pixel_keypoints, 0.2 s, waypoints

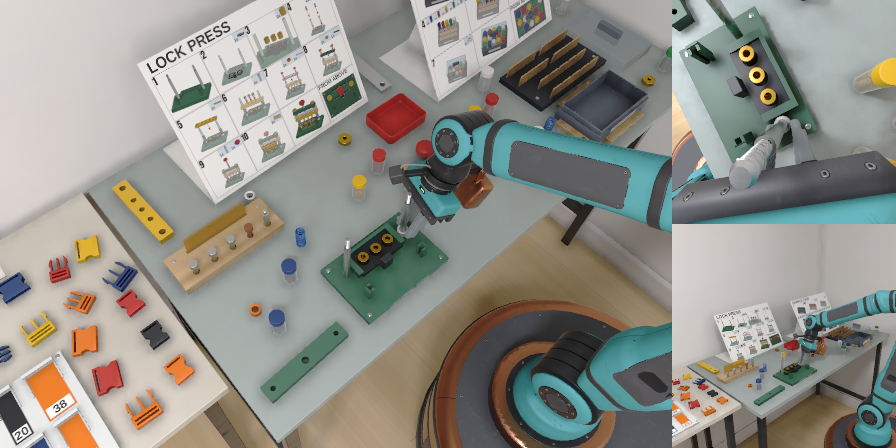R 135 3 1083, -32 63 71, -43 -76 48, 21. Camera 949, 0 -54 -84

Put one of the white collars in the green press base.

R598439502572509507568496498
